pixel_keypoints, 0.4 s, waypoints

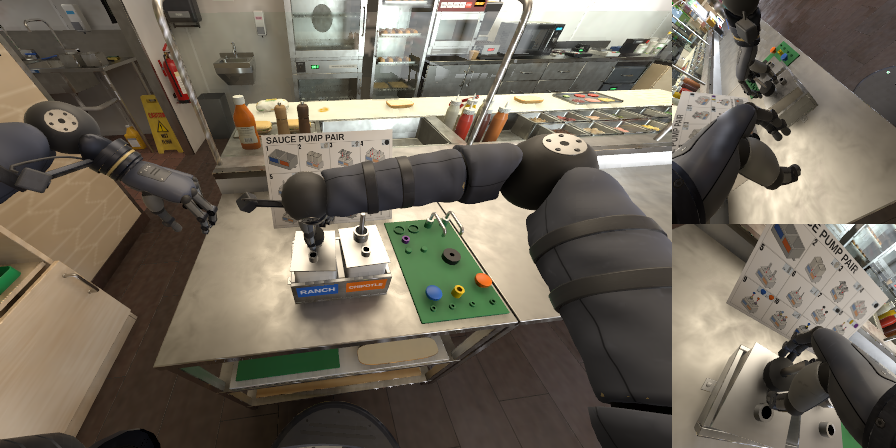R -55 25 540, 1 71 70, 2 -70 71, 52, tips 15 13 124, 23 80 125, 6 80 125, -10 40 62, -22 39 56. L -300 4 464, 0 72 70, -100 3 -3, 44, tips 15 -17 124, 23 -76 126, 6 -77 125, -10 -40 66, -21 -39 59. Base. Camera 561, 0 -71 -71

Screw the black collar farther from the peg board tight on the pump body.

R472454499485525515469503483t500500500i500500500m500499500r500500503l501500503 L324427499341502500369501499t500501500i500500500m500500500r500500500l500499499 B500500500
